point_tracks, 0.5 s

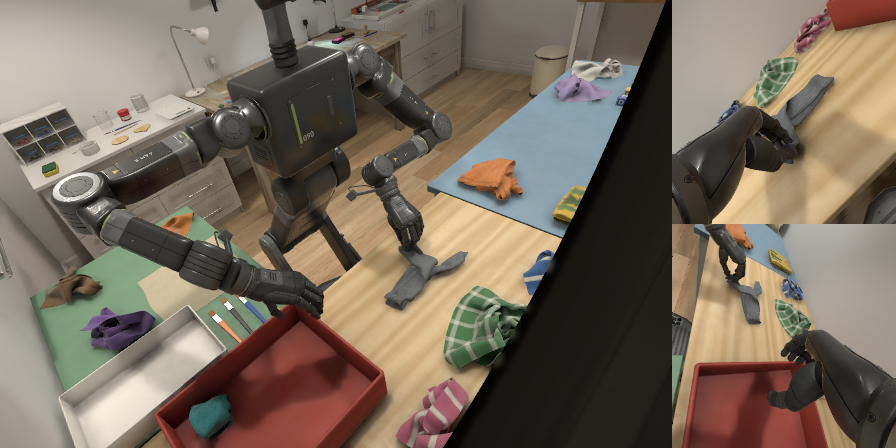R -81 174 797, 22 74 64, 96 -29 0, 59, tips 15 10 124, 21 84 125, 4 84 125, -13 85 122, -27 87 110. L 196 57 1101, 25 82 51, -42 -38 83, 0, tips 15 -43 122, 21 -57 125, 4 -54 124, -13 -51 122, -27 -53 109. Base. Camera 1619, -17 -75 -64
0: (277.1, 269.0, 0.720)
1: (277.2, 313.3, 0.797)
2: (314.1, 302.0, 0.797)
3: (0.015, 0.010, 0.124)
4: (0.021, 0.084, 0.125)
5: (0.004, 0.084, 0.125)
6: (-0.013, 0.085, 0.122)
7: (-0.027, 0.087, 0.110)
10: (396.8, 207.3, 1.040)
11: (402.0, 241.5, 1.109)
12: (406.0, 244.5, 1.092)
13: (0.015, -0.043, 0.122)
14: (0.021, -0.057, 0.125)
15: (0.004, -0.054, 0.124)
16: (-0.013, -0.051, 0.122)
17: (-0.027, -0.053, 0.109)
base: (0.000, 0.000, 0.000)

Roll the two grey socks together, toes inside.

0: (277.2, 268.9, 0.720)
1: (277.3, 313.3, 0.797)
2: (314.1, 302.0, 0.797)
10: (390.1, 212.8, 1.061)
11: (395.8, 245.9, 1.131)
12: (400.0, 248.6, 1.114)
13: (0.016, -0.051, 0.120)
14: (0.020, -0.049, 0.122)
17: (-0.027, -0.054, 0.109)
